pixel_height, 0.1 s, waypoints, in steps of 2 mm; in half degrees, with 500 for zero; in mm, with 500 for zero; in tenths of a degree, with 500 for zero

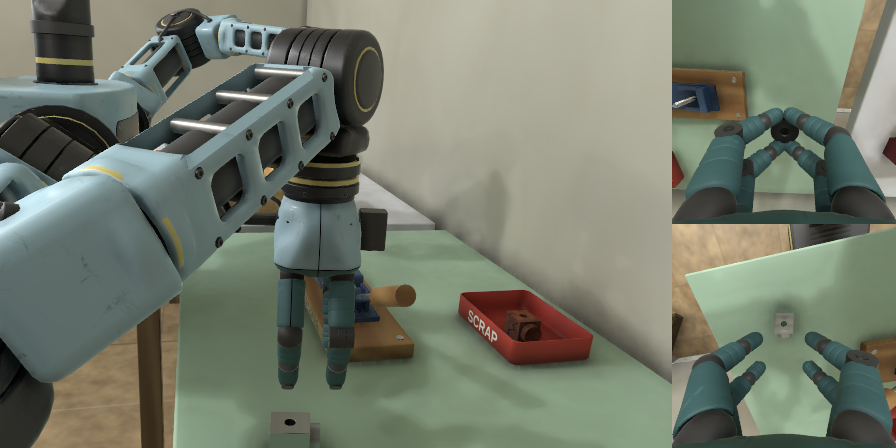R -7 228 418, 0 100 0, -7 0 100, 43, tips 19 -30 131, 19 30 131, -19 29 131, -19 -29 131. L -35 194 968, 0 100 0, -28 0 96, 0, tips 20 7 130, 19 -8 131, -19 -3 130, -19 5 130. Base. Camera 1186, 2 27 96, 100 -6 0

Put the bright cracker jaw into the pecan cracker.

R309373468500500500499t500500500i500500500m500500500r500500500 L308179496500500500500t499494498i500512494m500511494r500488494 B500500500
